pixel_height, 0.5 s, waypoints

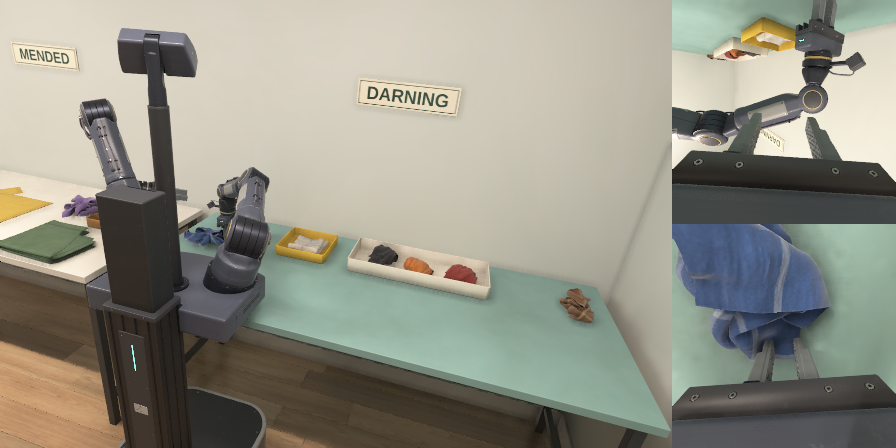R -417 844 1712, 0 100 0, 27 0 96, 24. L -557 604 1586, 93 18 33, -33 0 94, 55. Base. Camera 861, 3 40 92, 100 -8 0

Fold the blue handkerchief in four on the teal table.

R227238012 L183194257500500500500 B500500500
